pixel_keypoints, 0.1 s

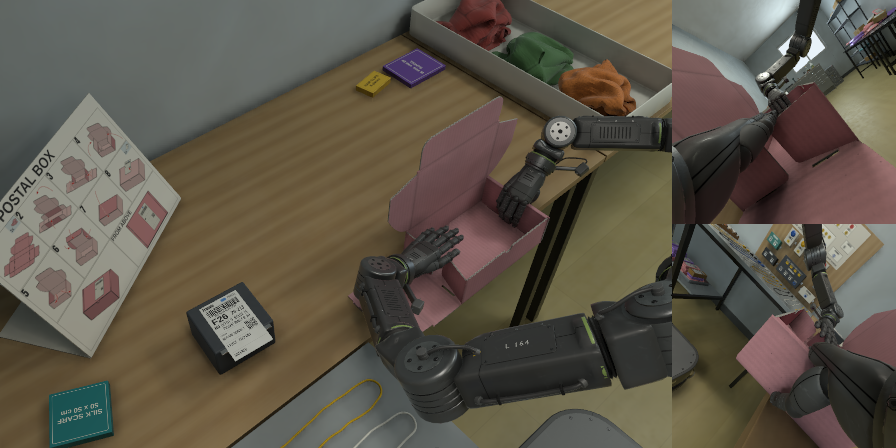R 389 -9 1442, -14 77 63, -64 41 -65, 5, tips 13 31 104, 17 49 106, 3 48 105, -10 50 101, -23 49 91. L 201 95 1348, 37 37 85, -59 80 -9, 23, tips 39 -89 62, 22 -121 81, 3 -129 86, -15 -122 82, -34 -103 72. Base. Camera 1076, 1 -67 -74

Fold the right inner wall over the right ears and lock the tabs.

R695428505679493502675498505t502518493i500489496m500494498r500499500l500500500 L580535478590582479605552479t504501502i500500500m500500500r500500500l500501501 B500500500
